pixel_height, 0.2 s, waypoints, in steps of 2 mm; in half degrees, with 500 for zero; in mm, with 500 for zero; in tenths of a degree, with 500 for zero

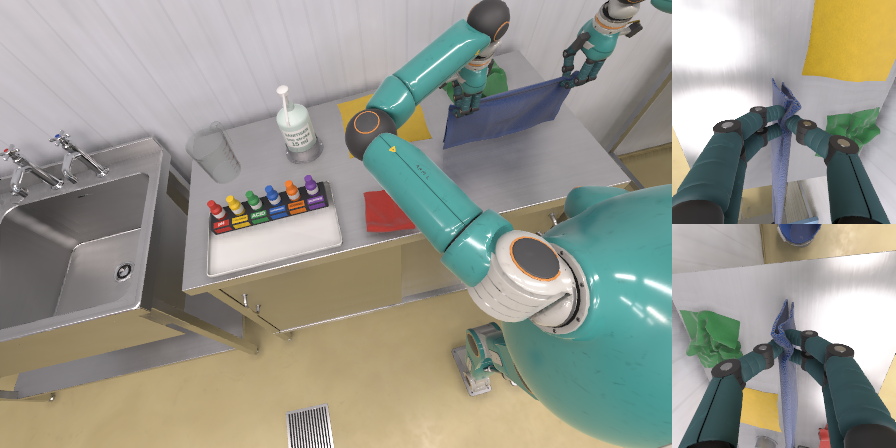R 472 595 713, -4 98 20, 17 20 -96, 0, tips 0 -8 145, 12 7 146, -12 8 146. L 207 594 664, -3 98 20, -18 -20 96, 1, tips 0 11 145, 12 -8 146, -12 -7 146. Base. Camera 1665, -15 85 51, 98 18 0

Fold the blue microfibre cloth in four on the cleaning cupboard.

R572082535498500499500t500524486i500481491m500481491 L462111536498500500499t500475485i500519491m500519490 B500500500
